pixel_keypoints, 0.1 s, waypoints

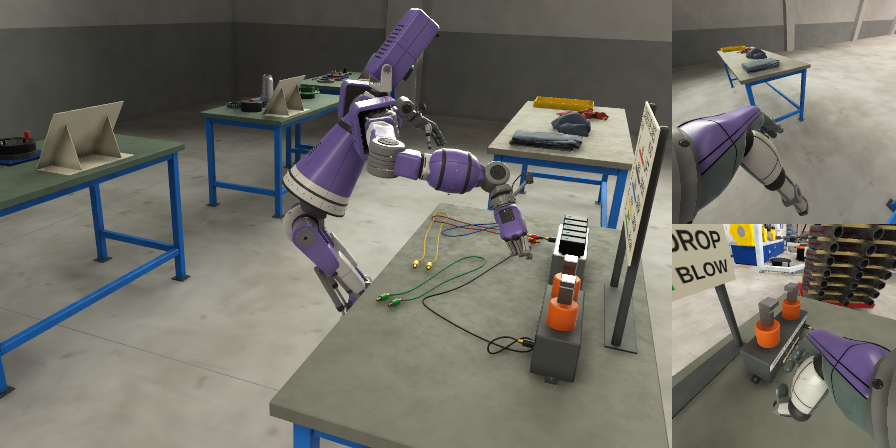R 496 80 1513, 46 84 30, -21 43 -88, 10, tips 18 29 106, 18 65 108, 6 43 74, -10 40 66. L 433 -343 2547, 37 93 2, -62 26 -74, 96, tips 15 12 123, 21 -106 124, 4 -106 125, -13 -107 122. Base. Camera 739, 3 -94 -35

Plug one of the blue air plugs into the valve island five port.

R673484512690538514691547510i500501500m500500499r500500500 L589341500592383500605377500 B500500500
